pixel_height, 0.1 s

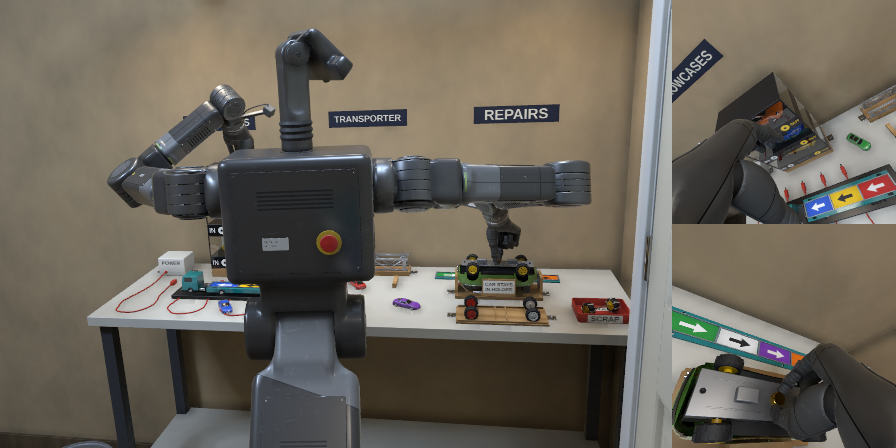R 416 566 1672, -1 100 0, 55 1 83, 4, tips 14 33 124, 16 61 125, 6 45 63, -10 42 56, -22 42 51. L -257 303 1729, 0 100 0, -5 0 -100, 96, tips 15 12 123, 21 -106 124, 4 -106 125, -13 -107 122, -28 -104 102. Base. Camera 669, -1 26 97, 100 5 0

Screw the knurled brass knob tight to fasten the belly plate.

R496257103499557499496t504513496i501490497m500500500r500500500l501499500 L246171365 B500500500
